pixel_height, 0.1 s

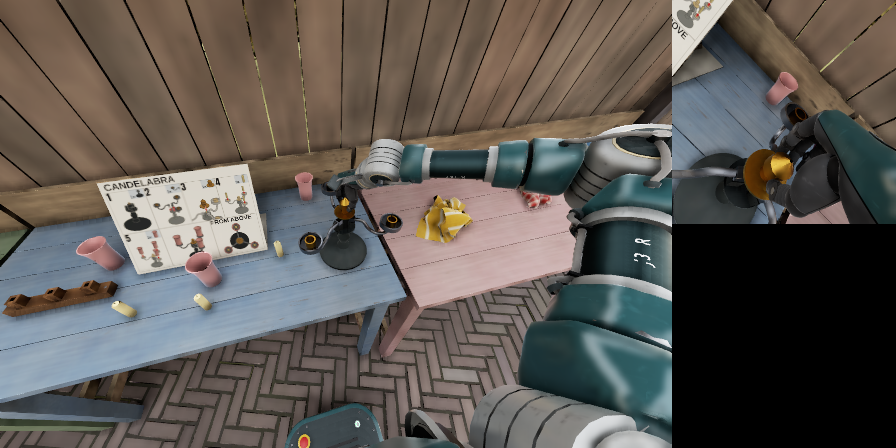R 29 436 478, -2 100 3, -47 -4 88, 24, tips 16 28 124, 21 69 125, 4 66 124, -13 63 122, -27 65 110. Base. Camera 661, 0 74 68, 100 0 0

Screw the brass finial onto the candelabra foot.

R345204220500500501485t503515496i499487497m500498499r500500500l500500500 B500500500
